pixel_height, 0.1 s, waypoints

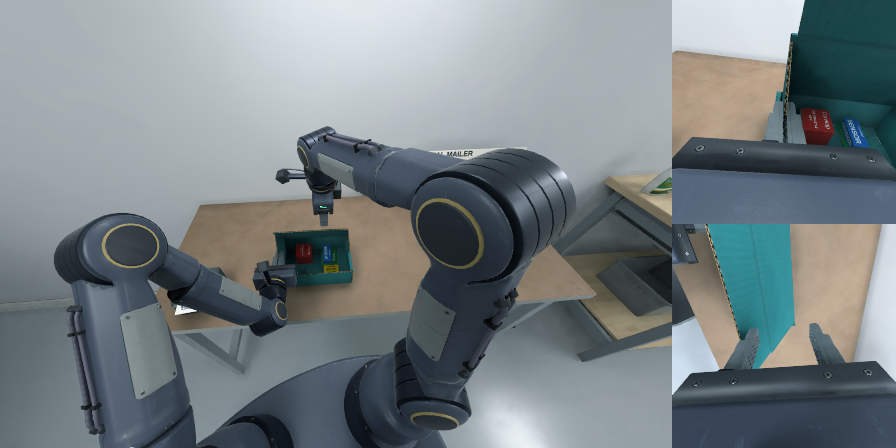R -35 428 454, -2 97 25, -7 -25 96, 62. L -177 581 416, -10 25 96, 99 -2 10, 2. Base. Head -20 46. Camera 699, 0 73 69, 100 0 0

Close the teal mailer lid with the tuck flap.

R322216254501500500500 L279254118499500500498 B500499500
